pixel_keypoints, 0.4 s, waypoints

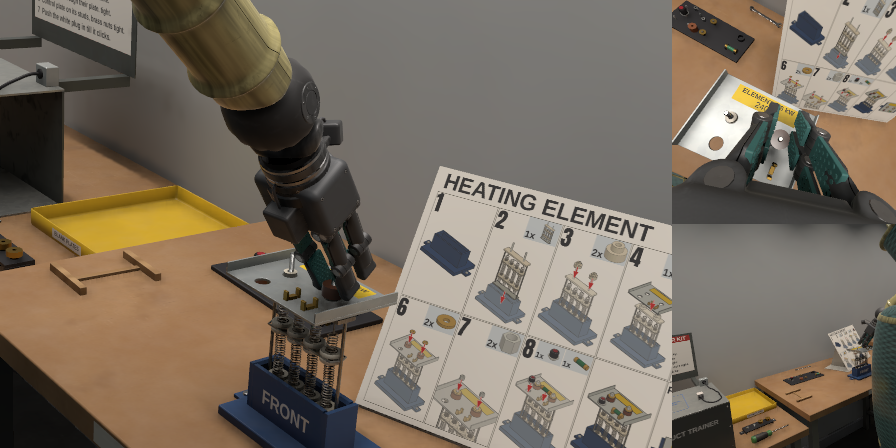R 5 44 1155, 28 66 70, 77 28 -57, 23. Camera 646, 9 -94 -34

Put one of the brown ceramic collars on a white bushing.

R467448499487558498515575500
